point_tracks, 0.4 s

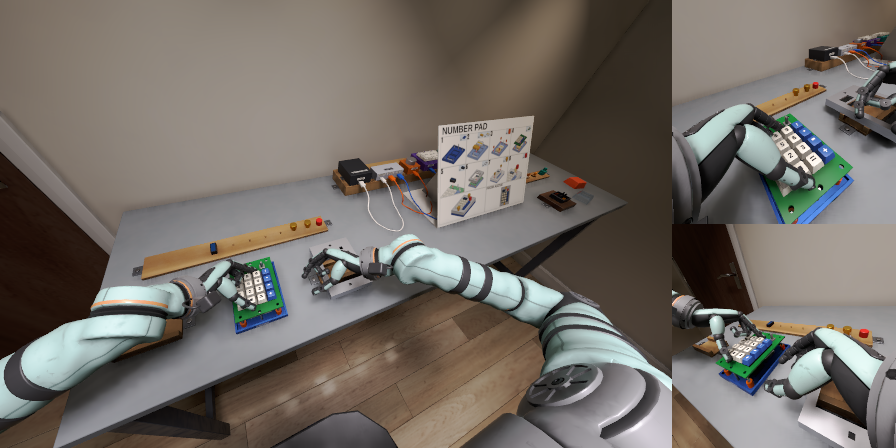R -51 120 465, -73 68 5, -55 -62 56, 18, tips 13 18 105, 13 61 106, 5 37 62. L -175 128 465, 53 49 69, 22 71 -67, 52, tips 14 6 104, 13 -80 106, 6 -38 52. Base. Camera 489, 8 -70 -71
0: (352.8, 241.4, 0.459)
1: (315.0, 287.9, 0.454)
2: (306.1, 273.9, 0.475)
3: (0.013, 0.018, 0.105)
4: (0.013, 0.061, 0.106)
5: (0.005, 0.037, 0.062)
10: (195.0, 263.6, 0.382)
11: (250.0, 301.2, 0.441)
12: (251.3, 270.2, 0.489)
13: (0.014, 0.006, 0.104)
14: (0.013, -0.080, 0.106)
15: (0.006, -0.038, 0.052)
base: (0.000, 0.000, 0.000)

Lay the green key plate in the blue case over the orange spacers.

0: (352.7, 241.4, 0.459)
1: (315.0, 288.0, 0.454)
2: (306.0, 273.9, 0.475)
4: (0.013, 0.060, 0.106)
10: (198.5, 268.8, 0.394)
11: (251.8, 301.2, 0.457)
12: (252.6, 277.2, 0.496)
13: (0.015, -0.015, 0.106)
14: (0.013, -0.069, 0.107)
